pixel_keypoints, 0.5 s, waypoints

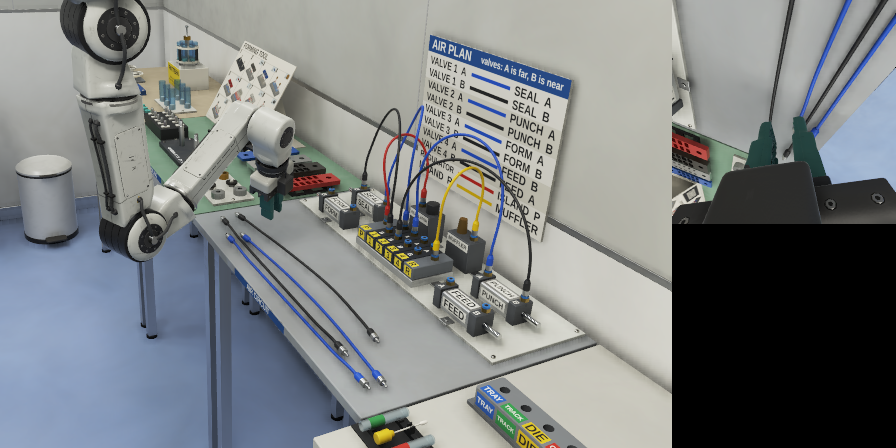R -143 -33 1605, -7 69 72, -54 58 -61, 20. Base. Camera 1615, 5 -91 -42

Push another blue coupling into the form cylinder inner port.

R417455513412491518396498521 B500500500
